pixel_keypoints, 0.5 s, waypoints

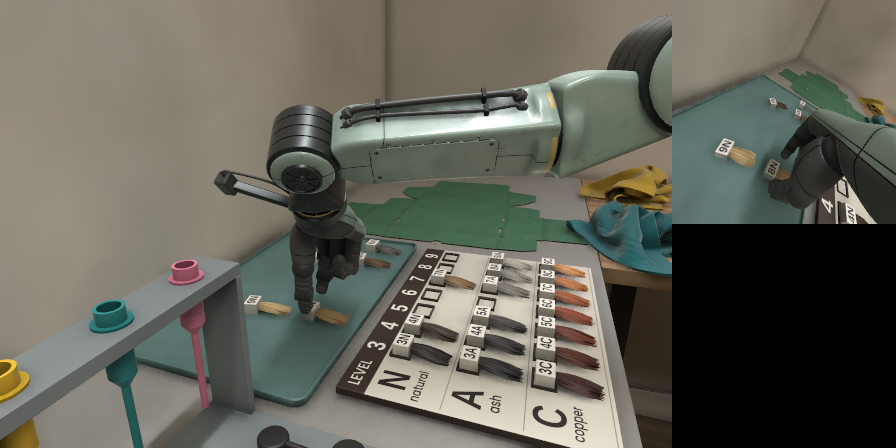R -30 96 663, -11 92 37, 36 -31 88, 22, tips 20 27 148, 20 85 150, 8 52 90, -14 48 79. Base. Camera 1149, -3 -95 -32

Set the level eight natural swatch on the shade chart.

R482501521470623526479607515t500507500i501493500m500500499r500500500
